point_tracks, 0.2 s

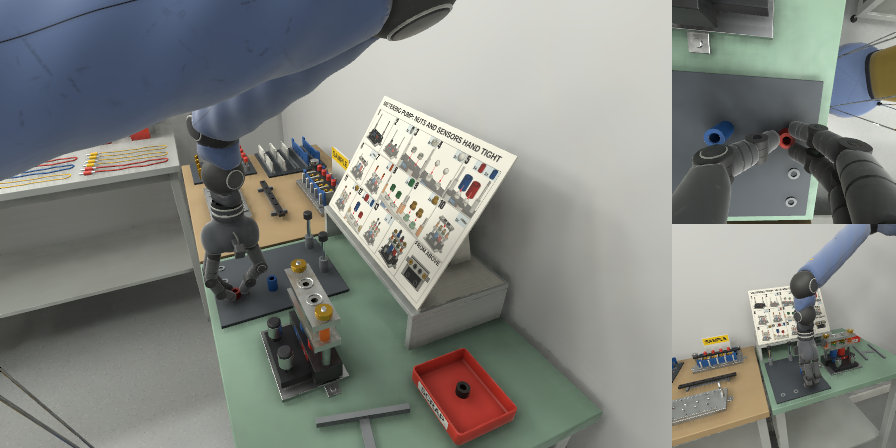R -213 136 836, -4 86 51, -92 17 -35, 10, tips 0 -17 176, 15 15 177, -15 16 178. Camera 1435, -2 -85 -53
0: (230.2, 239.6, 0.775)
1: (242.6, 284.9, 0.841)
2: (228.7, 288.0, 0.831)
3: (0.000, -0.017, 0.176)
4: (0.015, 0.015, 0.177)
5: (-0.015, 0.016, 0.178)

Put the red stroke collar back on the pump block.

0: (229.8, 235.6, 0.770)
1: (240.0, 282.0, 0.835)
2: (230.5, 284.0, 0.828)
3: (0.000, -0.010, 0.174)
4: (0.015, 0.011, 0.176)
5: (-0.015, 0.010, 0.176)
